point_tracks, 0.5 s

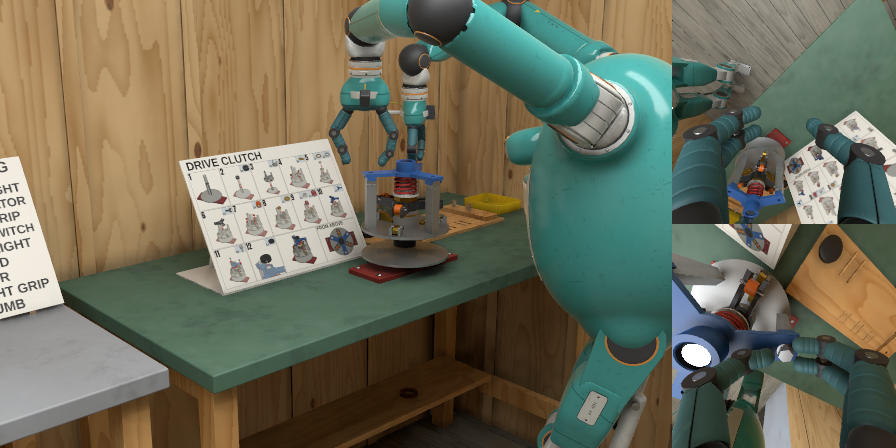R 182 -143 1949, 3 95 31, 19 -31 93, 17, tips 0 -18 129, 12 16 130, -12 17 131. L 52 -124 1549, 0 96 27, -100 -2 8, 50, tips 0 34 145, 12 -33 147, -12 -33 146. Base. Camera 604, -1 -96 -26
0: (413.4, 109.8, 1.913)
1: (412.4, 163.0, 1.932)
2: (414.1, 159.3, 1.967)
3: (0.000, -0.018, 0.129)
4: (0.012, 0.016, 0.130)
5: (-0.012, 0.017, 0.131)
10: (364.0, 90.1, 1.517)
11: (344.6, 155.3, 1.552)
12: (382.3, 155.9, 1.546)
13: (0.000, 0.034, 0.145)
14: (0.012, -0.033, 0.147)
15: (-0.012, -0.033, 0.146)
base: (0.000, 0.000, 0.000)

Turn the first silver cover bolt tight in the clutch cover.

0: (414.5, 109.6, 1.916)
1: (421.0, 162.1, 1.938)
2: (407.3, 160.5, 1.959)
3: (0.000, -0.017, 0.129)
5: (-0.012, 0.016, 0.131)
10: (363.9, 90.2, 1.517)
11: (344.4, 155.4, 1.552)
12: (382.3, 156.0, 1.546)
